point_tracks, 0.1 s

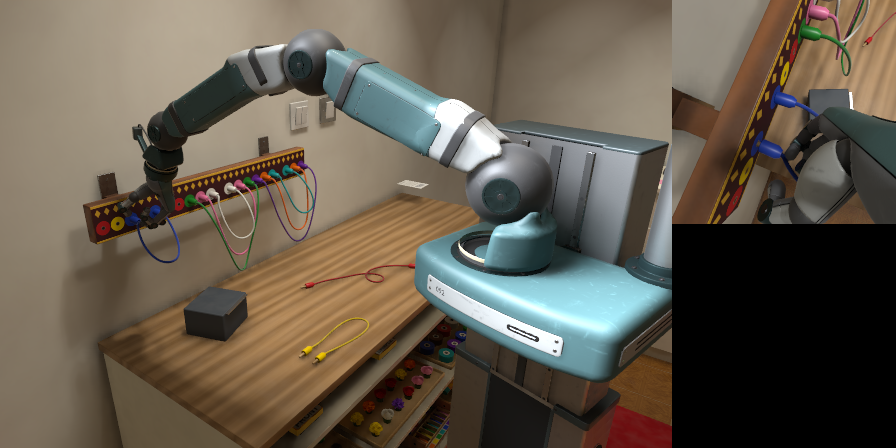R -438 -4 1066, -76 65 5, 44 45 78, 16, tips 17 25 106, 17 70 108, 6 44 74. Base. Camera 1506, 0 -93 -37
0: (172.5, 184.7, 1.060)
1: (124.5, 217.3, 1.052)
2: (137.2, 224.9, 1.080)
3: (0.017, 0.025, 0.106)
4: (0.017, 0.070, 0.108)
5: (0.006, 0.044, 0.074)
base: (0.000, 0.000, 0.000)

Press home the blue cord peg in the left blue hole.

0: (168.4, 183.4, 1.066)
1: (120.6, 215.7, 1.058)
2: (133.2, 223.3, 1.085)
4: (0.017, 0.068, 0.108)
